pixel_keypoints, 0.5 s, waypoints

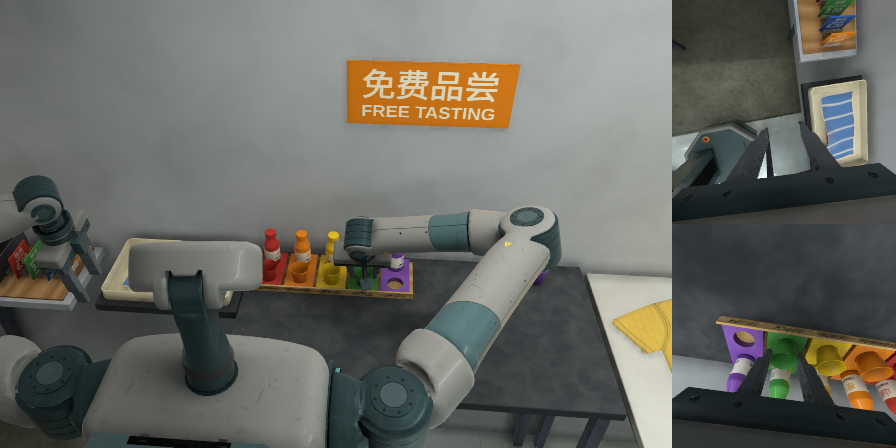R 69 119 1474, 6 36 93, -100 -4 8, 45. L -525 126 1260, 3 65 76, 9 -76 65, 59. Base. Camera 1076, -1 -77 -63

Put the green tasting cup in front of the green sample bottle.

R526548499543571498510569499 L233536499260565500247610500 B500500500
